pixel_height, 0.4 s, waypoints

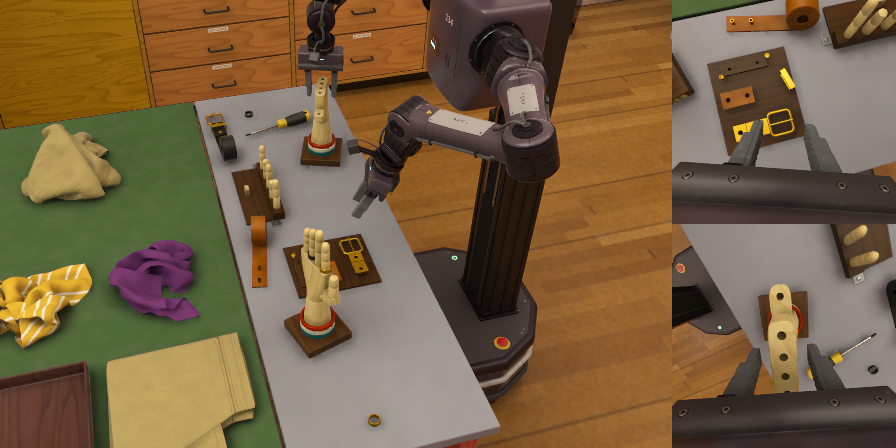R -30 1092 1718, 0 100 0, -100 0 8, 51. L 58 1150 1341, -43 90 3, 6 0 100, 46. Camera 1295, 0 67 74, 100 -1 0

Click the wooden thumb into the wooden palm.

R319073268500496500500 L357203145500500500500
